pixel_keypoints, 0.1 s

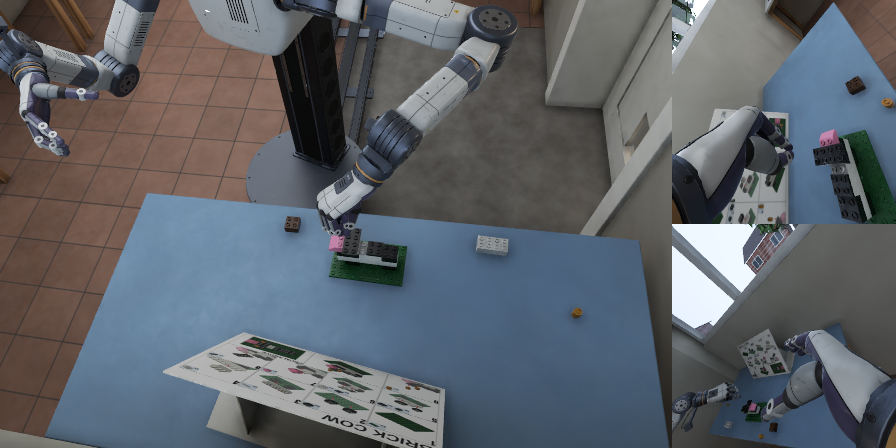R -485 -197 937, 95 31 -6, -31 85 -43, 96, tips 15 -12 123, 21 106 124, 4 106 125, -13 107 122, -28 104 102. L 10 14 961, 9 77 63, 99 -16 5, 0, tips 15 -37 124, 18 -48 125, 6 -43 69, -10 -41 61, -22 -40 55. Base. Camera 1002, -9 -50 -86

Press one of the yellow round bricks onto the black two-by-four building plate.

R183313500 L499433500510508500499511500t500495499i500498500m500500500r500500501l500500500 B500500500
